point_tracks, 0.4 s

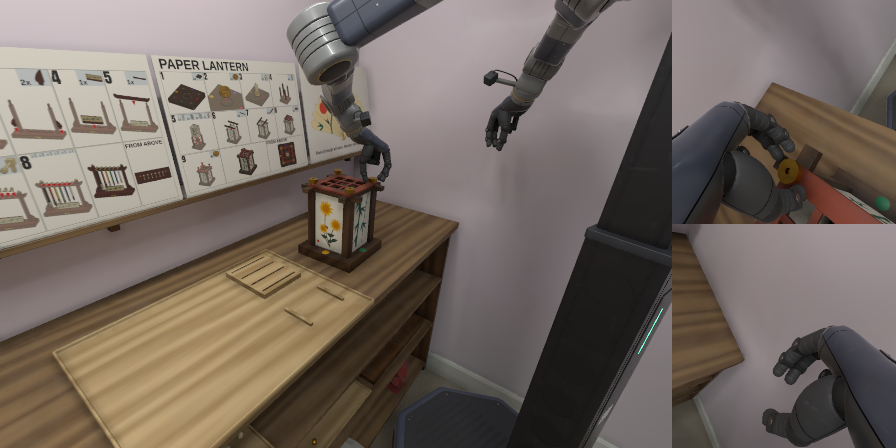R 452 -226 937, -3 91 42, 3 -42 91, 34, tips 15 23 125, 24 71 126, 6 71 125, -10 40 67, -21 39 60. L 106 -133 939, -3 91 41, -91 14 -38, 34, tips 15 -22 124, 24 -72 126, 7 -72 126, -10 -41 64, -22 -39 58. Base. Camera 498, 3 -91 -41
0: (505.2, 97.5, 0.887)
1: (498.9, 144.7, 0.913)
2: (491.2, 141.0, 0.962)
3: (0.015, 0.023, 0.125)
4: (0.024, 0.071, 0.126)
5: (0.006, 0.071, 0.125)
6: (-0.010, 0.040, 0.067)
7: (-0.021, 0.039, 0.060)
10: (376.1, 132.4, 0.890)
11: (364.1, 176.7, 0.929)
12: (380.8, 175.1, 0.950)
13: (0.015, -0.022, 0.124)
14: (0.024, -0.072, 0.126)
15: (0.007, -0.072, 0.126)
16: (-0.010, -0.041, 0.064)
17: (-0.022, -0.039, 0.058)
base: (0.000, 0.000, 0.000)

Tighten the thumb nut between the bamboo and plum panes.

0: (505.2, 97.5, 0.888)
1: (499.0, 144.8, 0.913)
2: (491.2, 141.0, 0.962)
6: (-0.010, 0.041, 0.066)
10: (375.8, 132.7, 0.890)
11: (368.9, 178.4, 0.917)
12: (376.2, 173.9, 0.962)
13: (0.015, -0.022, 0.125)
15: (0.007, -0.072, 0.125)
16: (-0.010, -0.041, 0.066)
17: (-0.021, -0.039, 0.060)
